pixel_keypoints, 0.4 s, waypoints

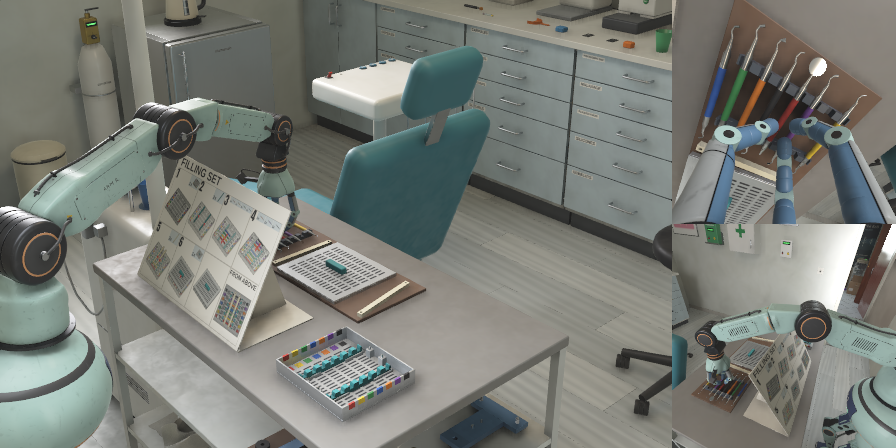R -141 3 2207, 3 90 44, 77 -30 57, 16, tips 0 -16 147, 14 8 146, -13 8 146. Base. Camera 1015, -3 -90 -44

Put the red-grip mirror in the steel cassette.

R439442504435513503449505505t500500500i500500500m500500500 B500500500
